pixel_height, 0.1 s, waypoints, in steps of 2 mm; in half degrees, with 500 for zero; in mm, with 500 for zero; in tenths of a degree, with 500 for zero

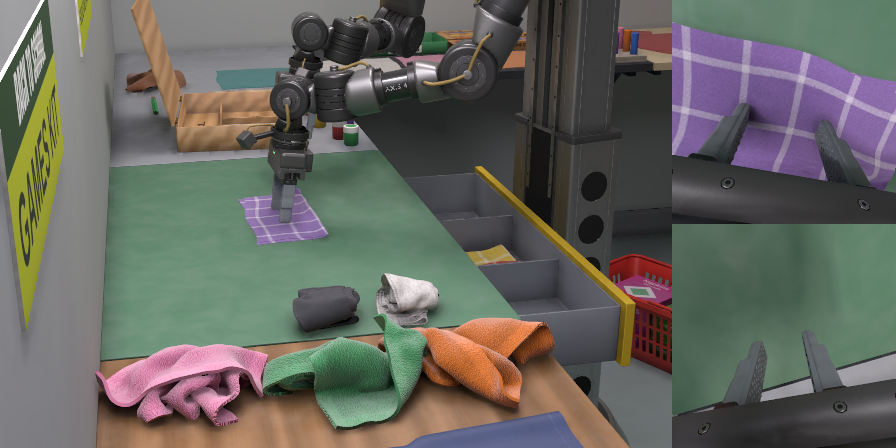R -87 555 2085, -14 99 -3, -97 -14 -17, 36. L -109 622 1787, -14 99 -4, -25 0 97, 65. Base. Camera 1437, 0 34 94, 100 1 0

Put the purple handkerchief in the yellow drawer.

R297131441500500501500 L280210406500500500497 B500500500
